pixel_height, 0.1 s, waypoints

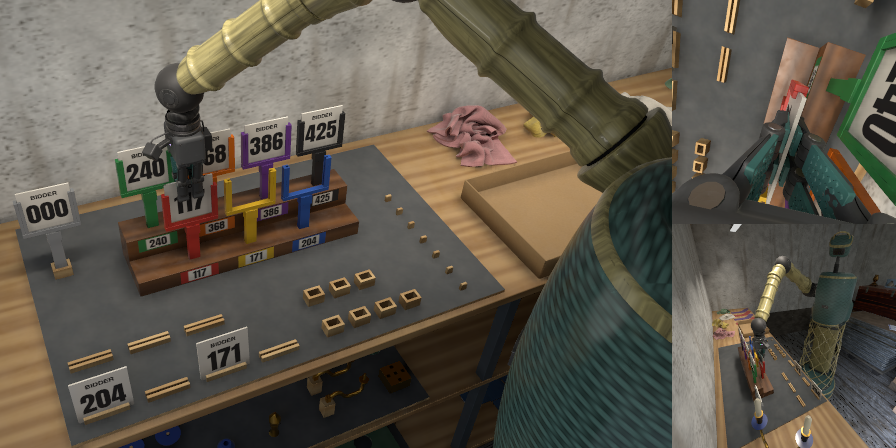R -222 889 1089, 1 100 -1, -46 1 89, 2. Base. Camera 1121, 5 66 75, 100 -8 0

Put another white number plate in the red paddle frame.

R189192224500500500498 B501500500
